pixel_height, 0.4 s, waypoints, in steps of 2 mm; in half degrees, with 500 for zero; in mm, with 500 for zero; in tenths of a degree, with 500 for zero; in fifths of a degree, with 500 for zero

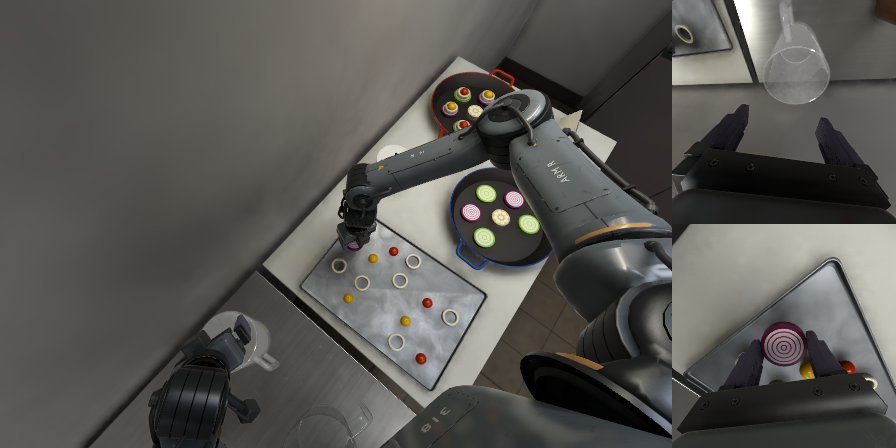R 53 846 283, -1 100 0, 90 0 45, 60. L -219 601 5, -24 91 34, -82 0 -58, 94. Base. Head -35 69. Camera 1893, 0 93 37, 100 0 0

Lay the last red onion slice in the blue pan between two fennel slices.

R384235540500500499497 L217339646 B500500500 E501500
